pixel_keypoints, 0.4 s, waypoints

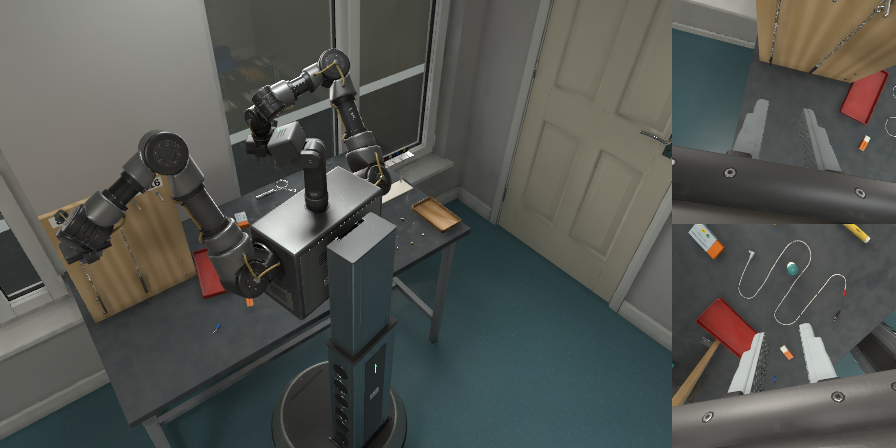R -238 -192 1809, 3 74 67, 99 6 -10, 32. L -659 86 1411, -28 34 90, 81 -41 41, 32. Base. Camera 1465, -2 -74 -68

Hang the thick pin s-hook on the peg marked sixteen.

R433373551430412552443416546 L246529493264545493243557493
